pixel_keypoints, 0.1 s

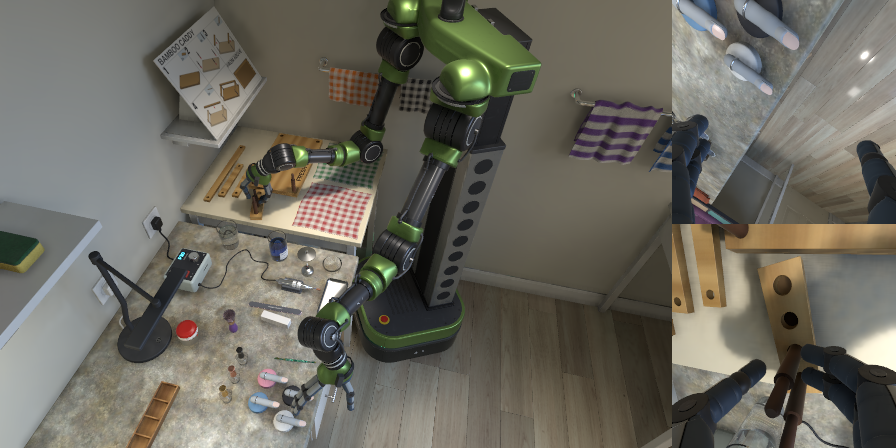R -302 -101 1677, -24 64 73, 96 24 11, 30, tips 0 -25 146, 12 23 146, -12 23 147. L -30 462 1138, -25 90 36, 93 12 35, 126, tips 0 75 145, 12 -74 147, -12 -74 147. Base. Camera 1219, 0 -68 -73

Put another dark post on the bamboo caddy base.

R423424500413457500424461499t500505500i500496500m500496500 L499714500 B500500500
